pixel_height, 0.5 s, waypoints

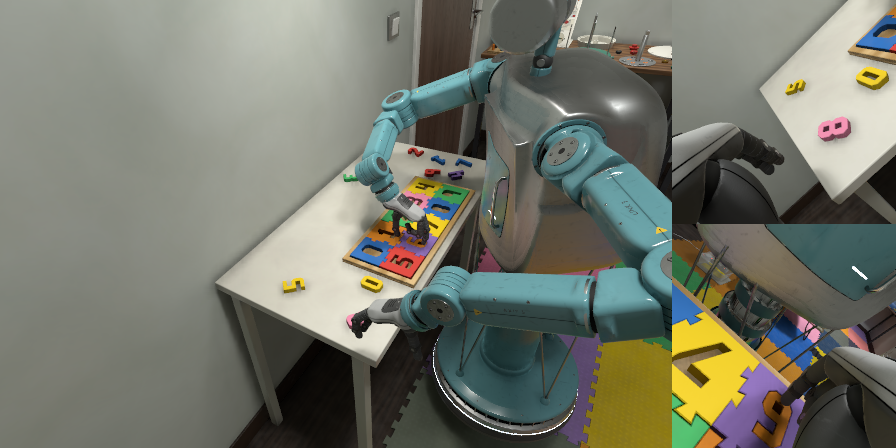R 156 734 886, 3 100 -1, 84 -2 -55, 41, tips 15 8 124, 15 86 126, 6 43 74. L 56 662 490, 0 100 -1, 84 0 -54, 96, tips 15 12 123, 21 -106 124, 4 -106 125. Base. Camera 766, -4 61 79, 100 7 0

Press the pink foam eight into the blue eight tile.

R410230053500500500501t500500500i500500500m500500500 L388340105 B500500500
